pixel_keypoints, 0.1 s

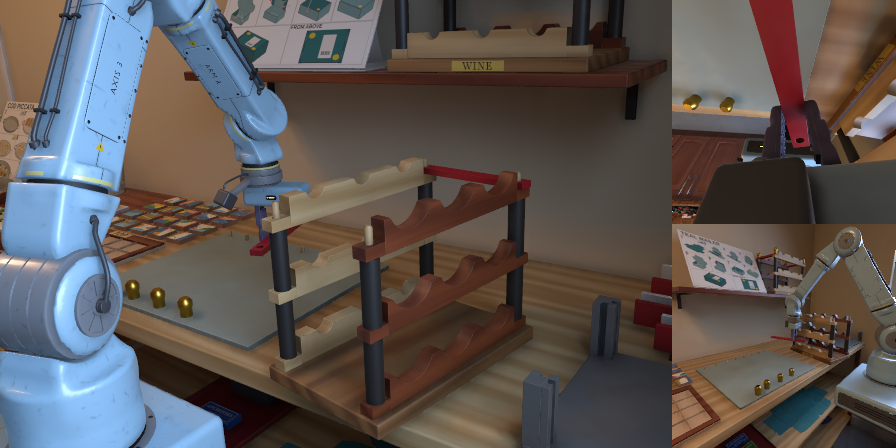R -116 16 1105, 6 95 31, 94 5 -33, 21. Camera 492, -6 -95 -30

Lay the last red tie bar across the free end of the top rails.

R424368466426479462437478470
